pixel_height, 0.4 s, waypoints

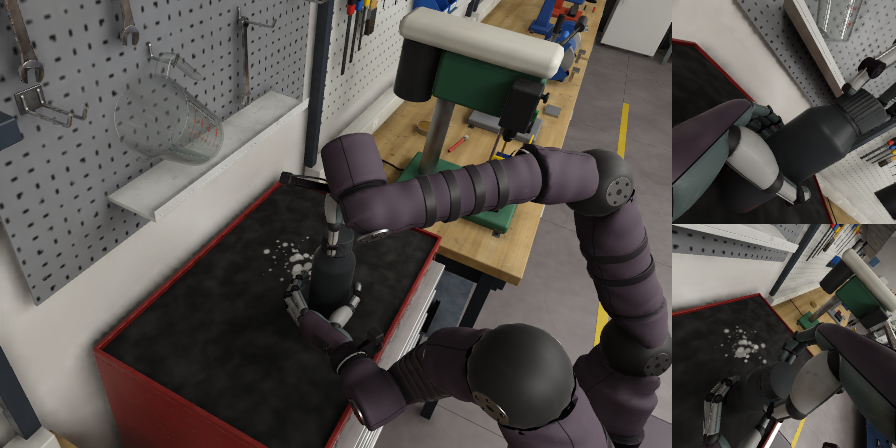R 69 598 672, 0 100 -1, 15 1 99, 61, tips 14 3 140, 24 80 141, 6 80 141, -9 32 67, -22 33 58. L 74 720 671, 14 0 99, 99 0 -14, 89, tips 15 11 140, 21 -94 141, 4 -94 141, -12 -95 135, -28 -97 121. Camera 826, 8 65 76, 99 -12 0

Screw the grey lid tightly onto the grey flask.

R338221262500500500509t500497500i500503500m500504500r500500503l500499504 L328287106500500500511t500505500i500495500m500496500r500496500l500494500
